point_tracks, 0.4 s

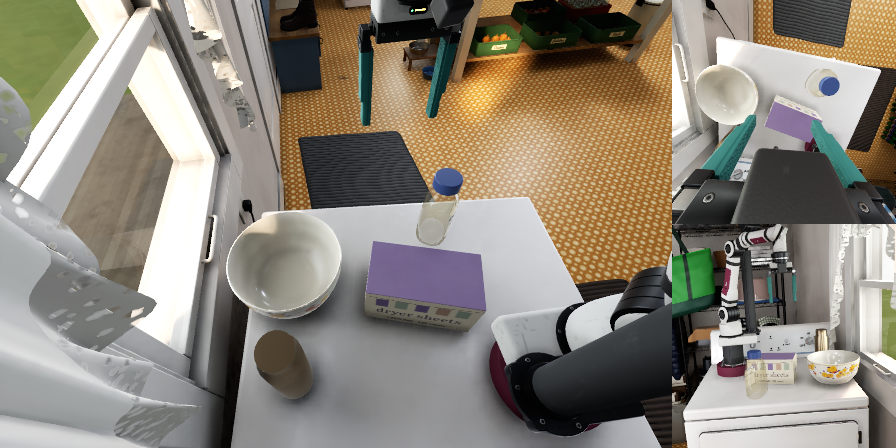R 86 -153 429, 5 59 80, 99 -13 3, 80. Camera 1539, -5 -59 -80
0: (411.0, 9.4, 0.332)
1: (361.7, 114.3, 0.427)
2: (434.4, 105.8, 0.430)

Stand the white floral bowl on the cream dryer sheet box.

0: (405.1, 24.4, 0.342)
1: (367.5, 122.5, 0.436)
2: (418.6, 116.6, 0.440)
